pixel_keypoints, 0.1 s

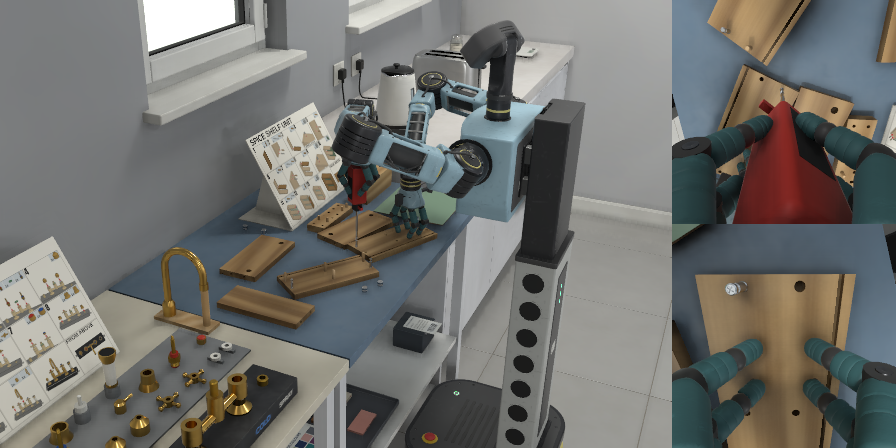R 212 16 2327, 0 90 43, 61 34 -71, 30, tips 18 -23 131, 19 23 131, -19 23 131, -19 -23 131. L 60 -97 2181, -1 88 47, -90 -22 38, 15, tips 21 16 128, 19 -15 129, -19 -15 129, -19 20 131. Base. Camera 1869, 0 -90 -43

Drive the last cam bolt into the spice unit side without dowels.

R573452501564503502578513500t500500500i500502501m500501500r500501500 L522390502517450500524452503t497476488i500537476m500537475r500458474 B500500500
